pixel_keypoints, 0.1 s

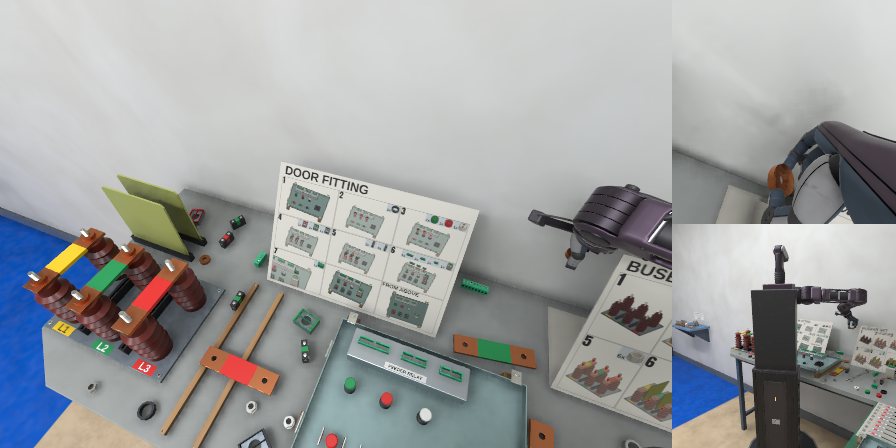R 428 60 587, 13 73 67, 67 -56 48, 13, tips 14 21 91, 14 55 92, 5 37 53, -9 35 47, -18 35 43. Base. Head -9 49. Camera 716, 0 -66 -75

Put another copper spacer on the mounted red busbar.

R751472502725553507728542498t500506497i501492497m500500501r500500500l500500500 B500500500
